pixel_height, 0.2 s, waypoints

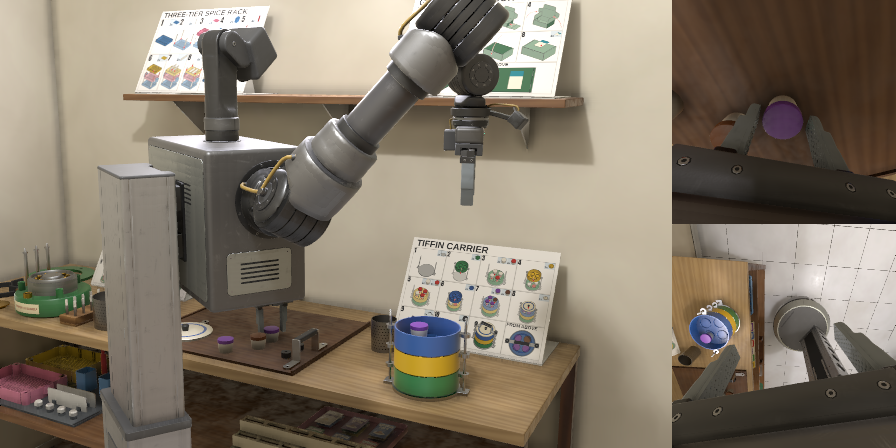R 236 200 1327, 0 100 0, -20 0 -98, 110. L -176 672 1969, 0 100 0, 89 0 46, 54. Camera 715, 0 19 98, 100 0 0

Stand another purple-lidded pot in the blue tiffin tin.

R467192515499499500500 L270328043499500500460
